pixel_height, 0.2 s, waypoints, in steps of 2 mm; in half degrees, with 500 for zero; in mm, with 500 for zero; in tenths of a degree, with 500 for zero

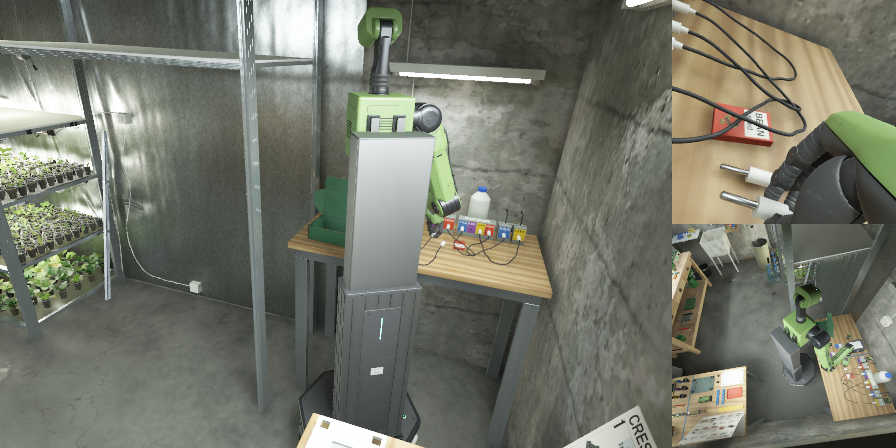R 470 759 1657, 4 99 10, 70 4 -72, 9, tips 16 33 125, 25 56 126, 6 57 125, -10 41 58. Base. Camera 1688, 2 40 92, 100 -4 0

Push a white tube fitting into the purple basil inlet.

R433227470494482506491t502531487i496485494m500489495r500501498 B501500500
